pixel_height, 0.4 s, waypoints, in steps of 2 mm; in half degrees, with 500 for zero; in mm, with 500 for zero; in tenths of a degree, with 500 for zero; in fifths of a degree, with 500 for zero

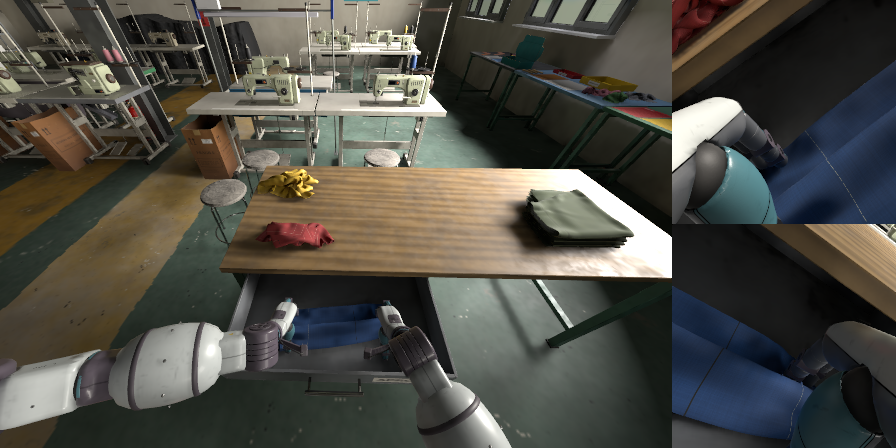R 157 792 276, 0 100 1, 3 0 100, 119, tips 21 -11 153, 30 126 155, 6 134 153. L -153 790 289, 0 100 1, -2 1 -100, 102, tips 21 3 155, 29 -114 158, 6 -125 155. Base. Head 0 45. Camera 1471, 0 71 71, 100 0 0

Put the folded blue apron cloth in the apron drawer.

R381330339498500500498t500501501i500502500m500490502 L290326339499500500505t500503499i501495497m500500499 B500500500
